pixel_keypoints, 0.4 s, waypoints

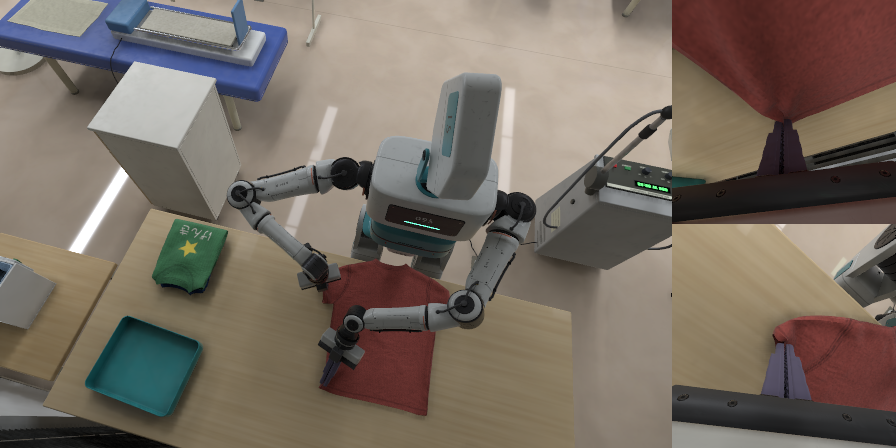R -43 215 1333, 7 36 93, 97 -26 3, 2. L -33 487 1199, -35 84 41, 83 48 -28, 2. Base. Camera 2100, 2 -46 -89

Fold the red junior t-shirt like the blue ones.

R488577474491589478494588476 L506692486492733490490730488 B500500500
